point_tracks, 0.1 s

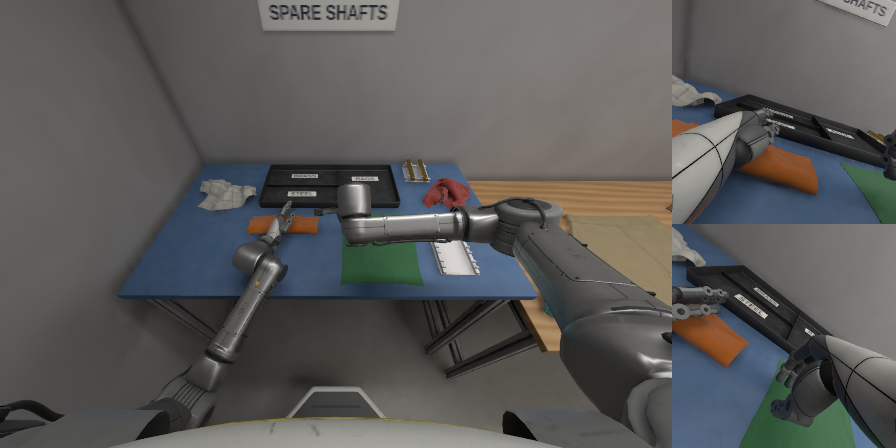R 27 2 743, 0 67 74, 1 -74 67, 26, tips 15 30 134, 25 72 135, 6 72 135, -11 72 132. L -120 12 804, 73 6 69, 38 80 -46, 38, tips 30 -104 102, 29 -155 105, 5 -162 115, -21 -155 106. Base. Head 0 48. Camera 629, 0 -67 -75
0: (344.2, 196.3, 0.653)
1: (343.2, 229.0, 0.727)
2: (342.9, 218.6, 0.758)
3: (0.015, 0.030, 0.134)
4: (0.025, 0.072, 0.135)
5: (0.006, 0.072, 0.135)
6: (-0.011, 0.072, 0.132)
10: (270.8, 224.7, 0.721)
11: (304.1, 233.0, 0.790)
12: (299.2, 219.9, 0.817)
13: (0.030, -0.104, 0.102)
14: (0.029, -0.155, 0.105)
15: (0.005, -0.162, 0.115)
16: (-0.021, -0.155, 0.106)
base: (0.000, 0.000, 0.000)
head: (0.001, 0.838)

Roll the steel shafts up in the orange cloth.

0: (344.2, 196.3, 0.653)
1: (343.2, 229.0, 0.727)
2: (343.0, 218.6, 0.758)
4: (0.024, 0.072, 0.135)
5: (0.007, 0.072, 0.135)
10: (269.2, 223.9, 0.703)
11: (303.6, 232.5, 0.771)
12: (298.5, 219.1, 0.798)
15: (0.005, -0.165, 0.110)
16: (-0.019, -0.156, 0.105)
